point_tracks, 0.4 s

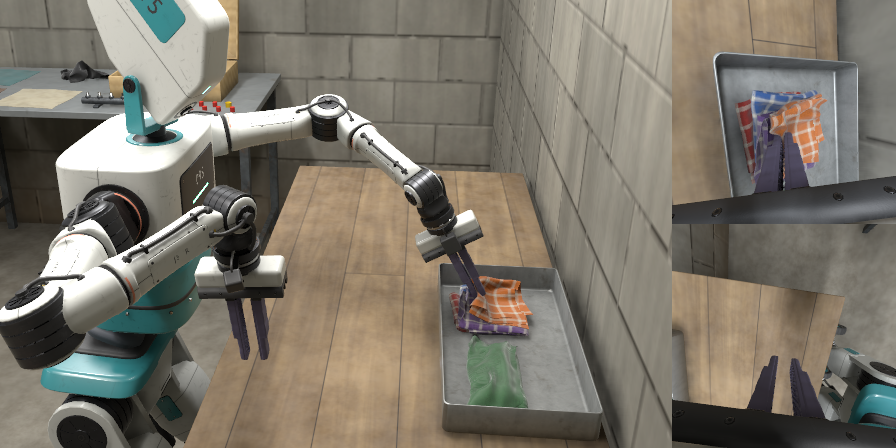R -129 199 1276, 8 85 52, -99 2 12, 20. L 296 138 1680, 48 81 35, 88 -43 -21, 4. Base. Camera 876, 0 -91 -41
0: (242.7, 287.6, 1.213)
1: (265.9, 348.3, 1.273)
2: (241.4, 348.5, 1.278)
10: (452.1, 243.5, 1.637)
11: (481.6, 286.8, 1.677)
12: (471.2, 291.4, 1.682)
base: (0.000, 0.000, 0.000)

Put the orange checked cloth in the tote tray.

0: (242.9, 287.5, 1.213)
1: (266.0, 348.3, 1.273)
2: (241.6, 348.4, 1.278)
10: (449.0, 243.9, 1.635)
11: (477.3, 289.6, 1.670)
12: (468.4, 293.1, 1.676)
